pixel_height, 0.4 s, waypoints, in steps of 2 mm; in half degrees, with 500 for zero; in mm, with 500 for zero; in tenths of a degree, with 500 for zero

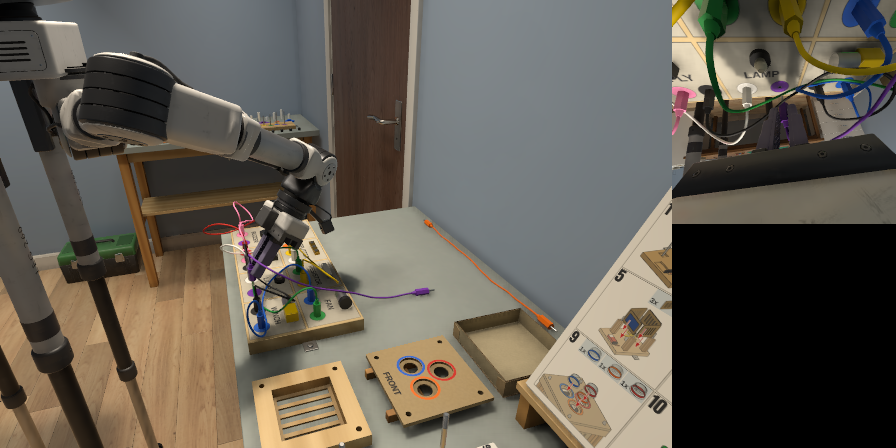R -162 407 680, -52 79 -33, 53 0 -85, 12. Base. Camera 1285, -1 43 90, 100 3 0

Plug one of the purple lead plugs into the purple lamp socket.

R257254452500500500488
